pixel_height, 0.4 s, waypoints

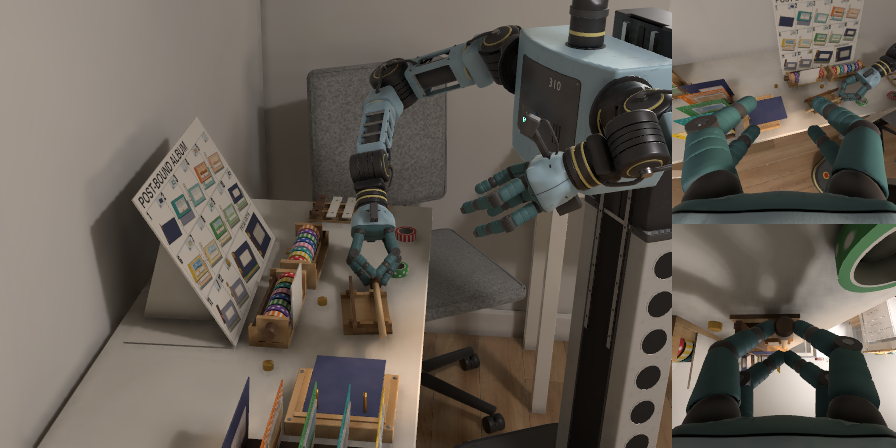R 71 776 1468, 3 67 -74, 100 -1 3, 15, tips 19 -15 130, 19 16 131, -19 5 128, -19 -5 128. L 202 497 1137, -79 53 32, 37 0 93, 56, tips 19 36 131, 19 -36 131, -19 -36 131, -19 36 131. Base. Camera 814, 0 42 91, 100 0 0

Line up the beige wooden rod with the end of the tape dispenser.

R380246086500501500485t500522489i500467481m500477484r500523484 L483207317500500500501t500500500i500500499m500500500r500500500
